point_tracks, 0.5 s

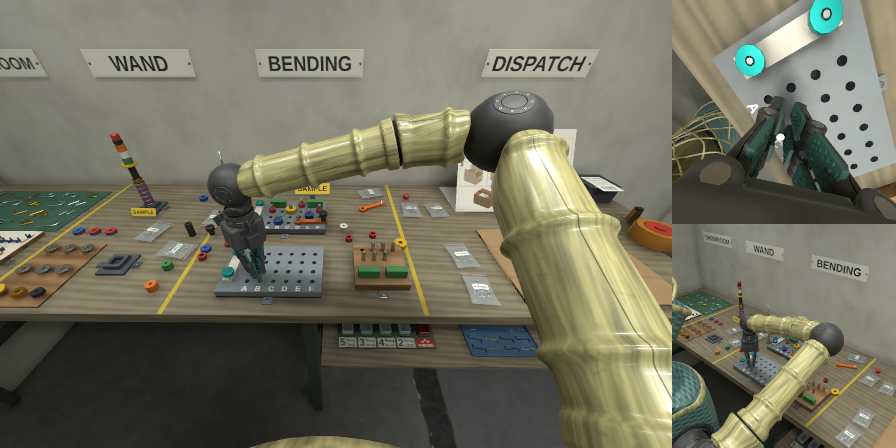R -208 107 644, 0 80 60, 71 -42 56, 10. Base. Head 7 37. Camera 1321, 0 -80 -60
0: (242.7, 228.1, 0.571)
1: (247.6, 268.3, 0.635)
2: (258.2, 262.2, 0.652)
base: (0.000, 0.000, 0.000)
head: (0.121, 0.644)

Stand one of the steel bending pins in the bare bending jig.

0: (243.7, 231.7, 0.577)
1: (250.2, 270.1, 0.644)
2: (257.3, 265.9, 0.656)
